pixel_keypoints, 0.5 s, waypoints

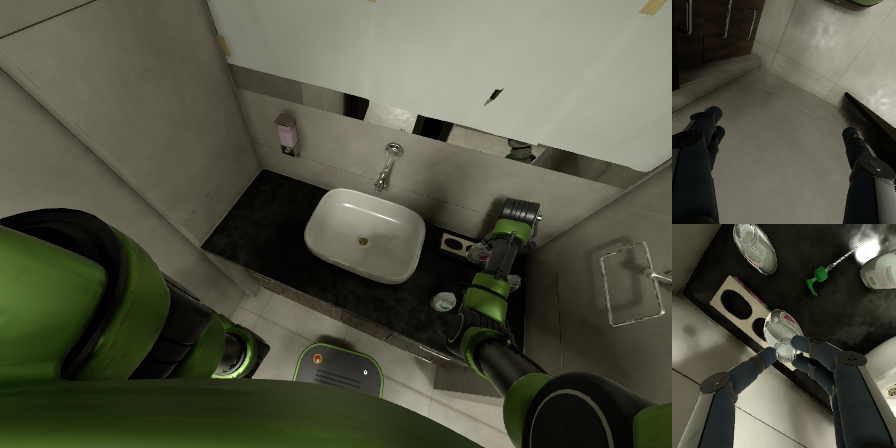R 541 64 850, 0 53 85, -89 38 -24, 14, tips 0 -16 145, 12 16 147, -12 15 146. L -551 291 800, -17 42 89, -5 90 -43, 126, tips 0 75 145, 12 -74 147, -12 -74 146. Base. Camera 955, 0 -52 -85

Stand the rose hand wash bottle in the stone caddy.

R703499517681523514678527517t500509497i500491497m500494497 L312626500i500500500m500499500 B500500500
